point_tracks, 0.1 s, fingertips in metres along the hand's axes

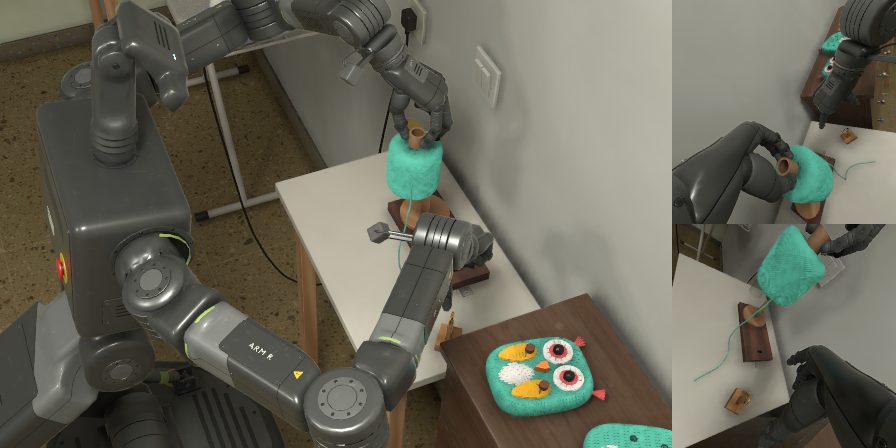R 192 81 1571, 13 69 71, 33 -71 62, 72, tips 15 -12 123, 15 105 124, 6 44 74, -10 40 66, -21 39 59. L 129 -141 1572, -1 66 75, -95 -24 21, 18, tips 15 -29 124, 24 -61 125, 6 -64 125, -10 -43 56, -22 -42 51. Base. Camera 1414, 0 -66 -75
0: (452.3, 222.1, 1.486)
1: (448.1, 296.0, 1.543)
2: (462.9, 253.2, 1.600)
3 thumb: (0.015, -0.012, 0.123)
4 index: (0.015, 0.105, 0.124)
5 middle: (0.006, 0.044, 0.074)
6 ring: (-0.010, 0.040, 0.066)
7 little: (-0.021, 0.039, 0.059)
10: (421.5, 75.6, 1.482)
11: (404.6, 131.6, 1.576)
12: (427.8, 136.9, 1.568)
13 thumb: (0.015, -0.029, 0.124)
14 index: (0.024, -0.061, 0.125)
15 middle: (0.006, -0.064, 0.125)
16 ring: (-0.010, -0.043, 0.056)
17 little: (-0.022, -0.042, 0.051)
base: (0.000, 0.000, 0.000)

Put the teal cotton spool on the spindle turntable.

0: (452.2, 222.1, 1.486)
1: (448.1, 295.9, 1.543)
2: (462.8, 253.3, 1.600)
4 index: (0.015, 0.106, 0.124)
5 middle: (0.006, 0.043, 0.075)
6 ring: (-0.010, 0.040, 0.067)
10: (427.5, 76.5, 1.531)
11: (415.1, 131.6, 1.623)
12: (429.0, 134.8, 1.618)
13 thumb: (0.016, -0.044, 0.120)
14 index: (0.022, -0.053, 0.124)
15 middle: (0.006, -0.057, 0.123)
17 little: (-0.021, -0.041, 0.052)
